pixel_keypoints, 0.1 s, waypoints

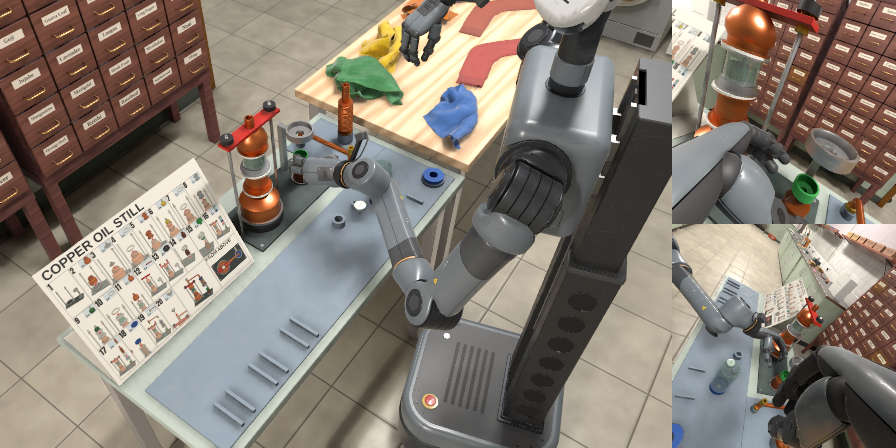R 202 -401 1486, 0 67 74, -87 36 -33, 9, tips 17 34 123, 25 60 124, 6 59 125, -13 40 67. L -55 -161 1555, -12 -27 96, 99 -11 10, 63, tips 17 -7 124, 27 -87 125, 6 -87 125, -13 -40 66. Base. Camera 1956, 0 -67 -74

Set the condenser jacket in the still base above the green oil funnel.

R588182500586248500578252501t500499500i500501500m500499499r500500499 L488388461514400462472395473t500509500i501491500m500491500r500500500 B500500500
